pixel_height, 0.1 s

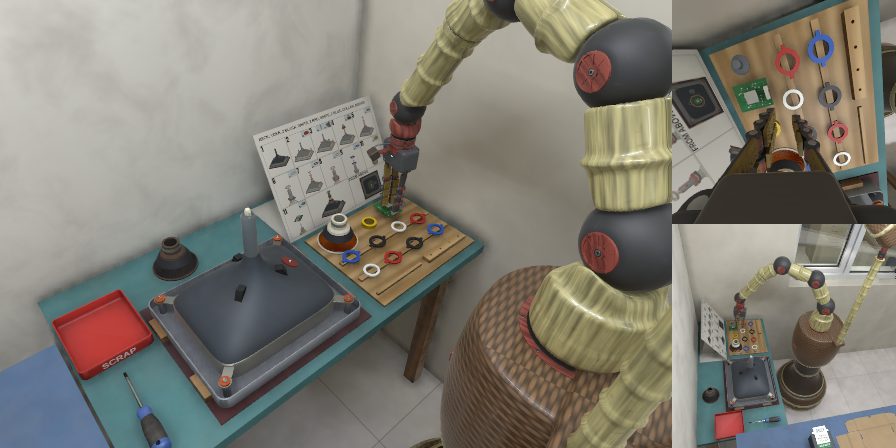R 191 744 1016, -1 100 0, 45 0 -89, 26. Base. Camera 834, 3 63 77, 100 -5 0

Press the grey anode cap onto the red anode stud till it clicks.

R397190089501485500500 B500500500
